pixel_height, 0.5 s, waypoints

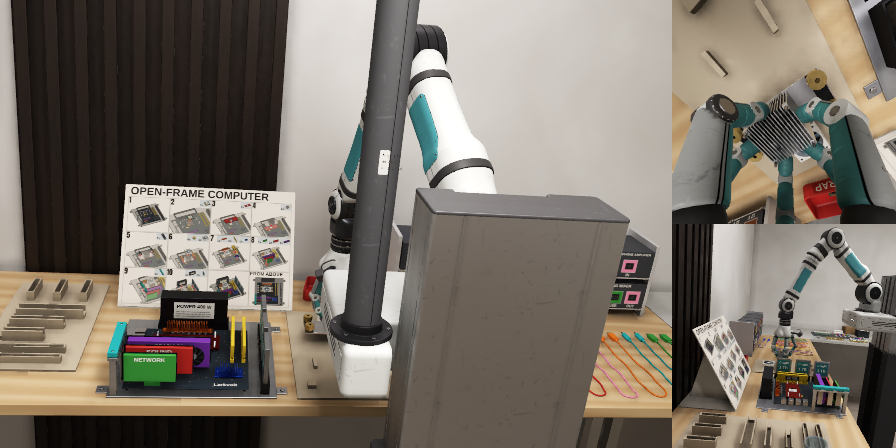R 68 725 1480, -1 100 -1, -13 1 99, 52, tips 0 -38 147, 32 -11 146, 17 27 146, -17 27 145, -33 -11 146. Base. Camera 805, 3 33 94, 100 -9 0

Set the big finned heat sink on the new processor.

R326273169500500500485t500523491i471508485m499474490r501477492l528508486 B500500500
